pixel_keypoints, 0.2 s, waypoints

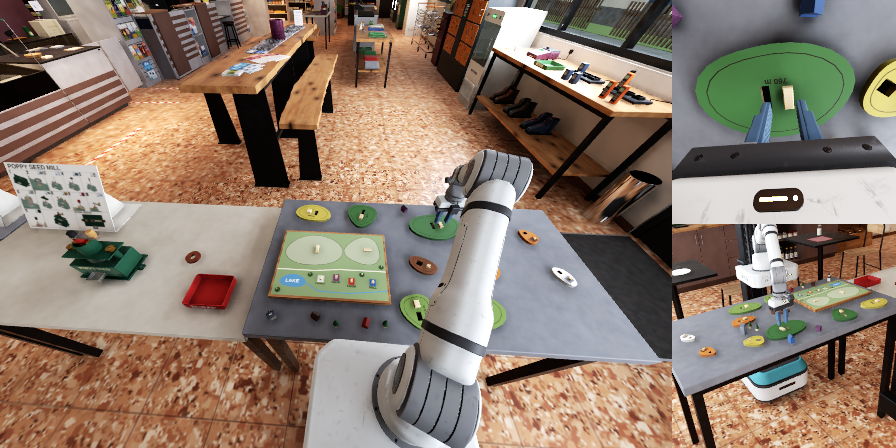R 448 -17 948, 0 67 75, 100 -3 3, 30. Base. Camera 746, 0 -67 -74

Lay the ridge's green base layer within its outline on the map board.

R615461505598493504610492504 B500500500
